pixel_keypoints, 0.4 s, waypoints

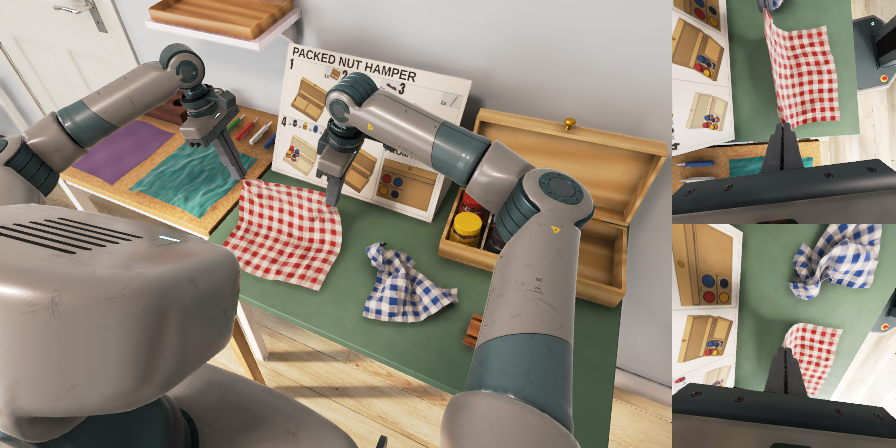R -7 -55 924, -13 57 81, -39 72 -57, 2. L -221 -116 991, 26 69 68, -39 72 -58, 2. Base. Camera 1569, -5 -66 -75

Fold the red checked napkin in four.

R489468464488502478486511485 L361416466391469487394461480 B500500500
